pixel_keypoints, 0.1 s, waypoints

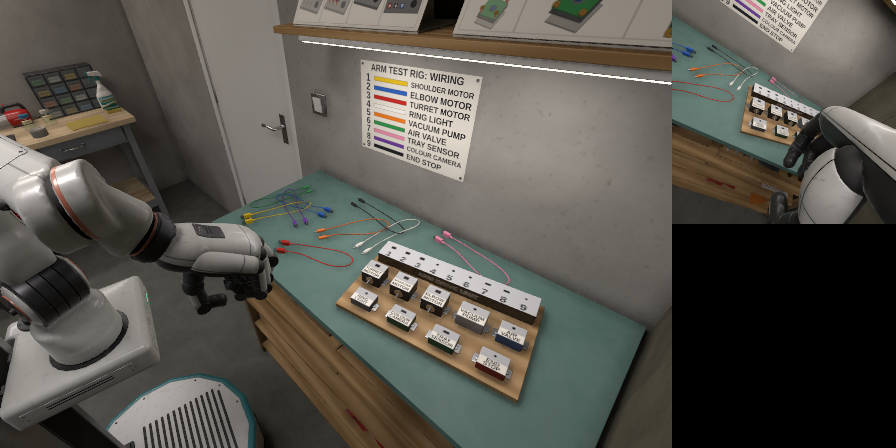R -164 127 582, 7 80 60, 85 -36 38, 23, tips 23 33 156, 25 92 156, 9 62 105, -14 57 94, -30 55 85. Base. Camera 731, -7 -80 -60

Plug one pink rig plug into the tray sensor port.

R387529500397612503414600497t501509498i500496500m500500500r498500501l500500499
